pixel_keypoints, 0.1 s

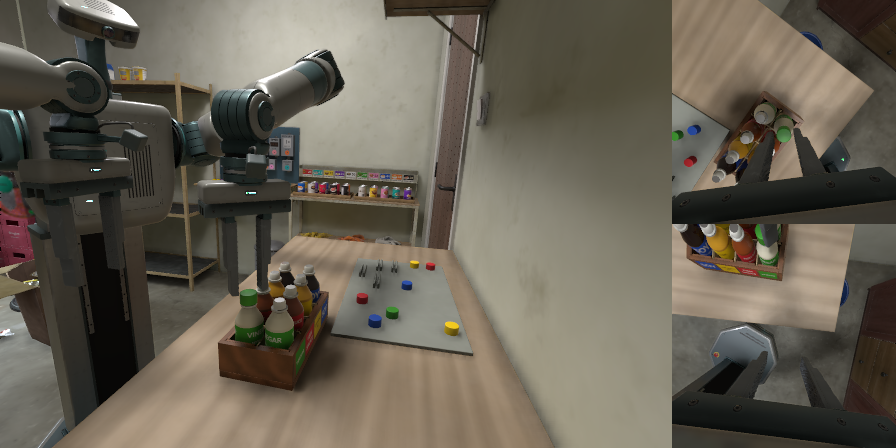R -368 69 502, -4 97 24, -22 22 -95, 60. L -142 97 529, -4 97 24, -84 9 -53, 36. Base. Camera 1180, 4 -97 -24

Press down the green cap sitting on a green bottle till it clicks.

R250449500 L410477501 B500500500
